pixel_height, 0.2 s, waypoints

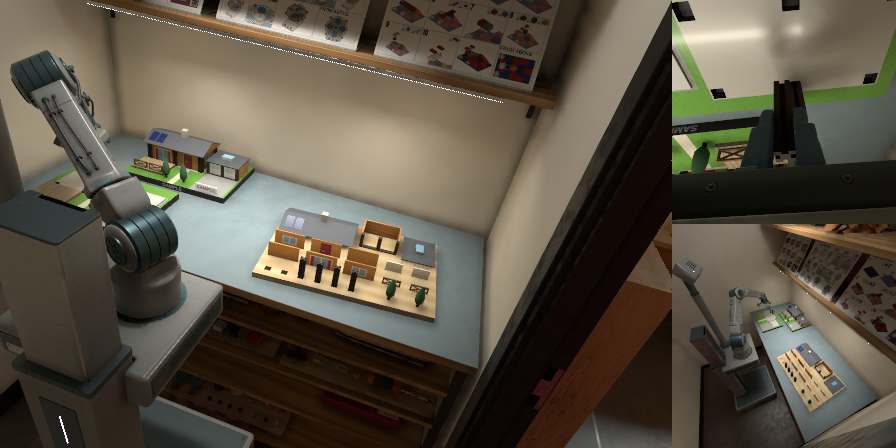R -645 738 1314, 6 94 34, -96 -4 27, 15. Base. Camera 854, 8 55 83, 99 -15 0

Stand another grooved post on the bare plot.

R085153113500500501485 B500500500
